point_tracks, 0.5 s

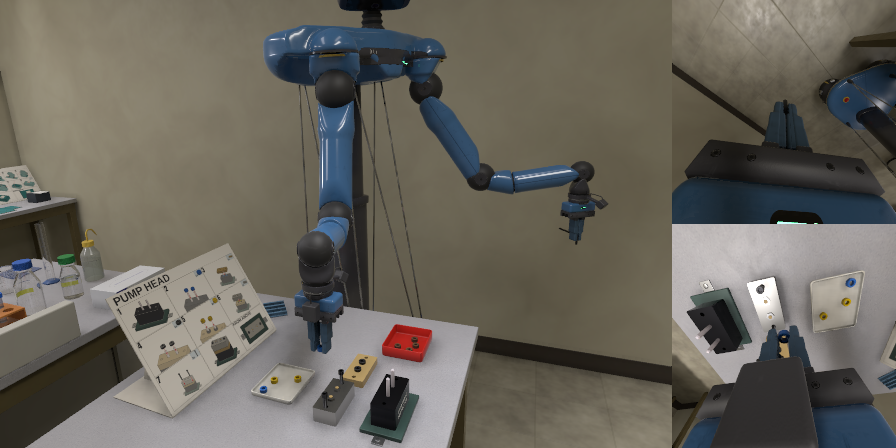R -33 267 979, 4 96 26, -91 -7 41, 17. L 828 43 1535, 4 96 26, -98 9 -16, 5. Base. Camera 659, -4 -96 -26
0: (317.3, 293.6, 0.947)
1: (327.6, 345.4, 0.971)
2: (312.5, 342.3, 0.986)
10: (577.6, 201.6, 1.504)
11: (570.9, 235.9, 1.533)
12: (577.5, 235.2, 1.537)
base: (0.000, 0.000, 0.000)

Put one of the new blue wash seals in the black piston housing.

0: (374.8, 305.7, 0.891)
1: (383.2, 360.1, 0.916)
2: (368.3, 357.0, 0.929)
10: (577.6, 201.7, 1.504)
11: (571.6, 235.8, 1.534)
12: (576.8, 235.3, 1.537)
